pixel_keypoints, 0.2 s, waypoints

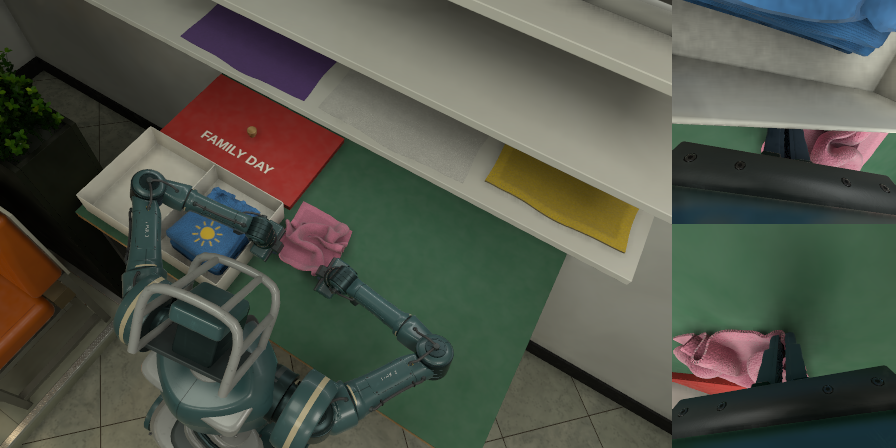R -40 159 1519, -29 6 95, -52 83 -21, 6. L -190 78 1559, 9 30 95, 52 -83 21, 3. Base. Camera 1420, 5 -49 -87

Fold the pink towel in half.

R497579502488571502484582502 L430520501439534500437540502 B500500500
